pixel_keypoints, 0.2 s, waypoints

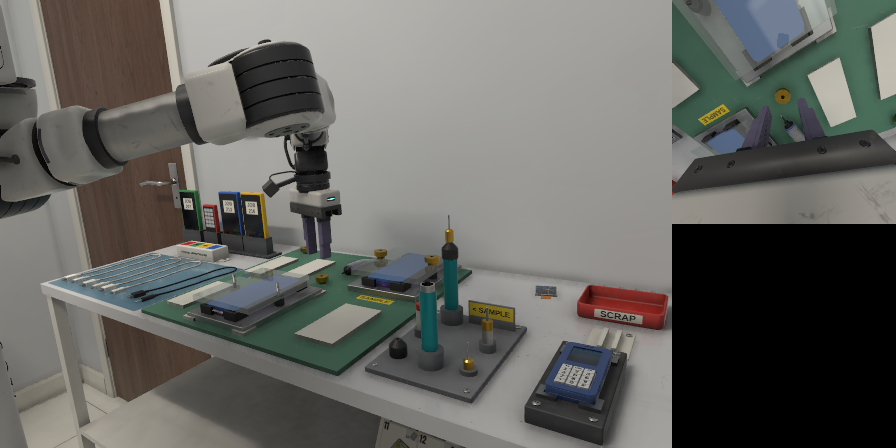R -34 51 935, 7 97 22, -59 -13 80, 38. Base. Camera 1169, -8 -97 -21

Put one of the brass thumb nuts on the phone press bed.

R479467505493561503475551507 B500500500
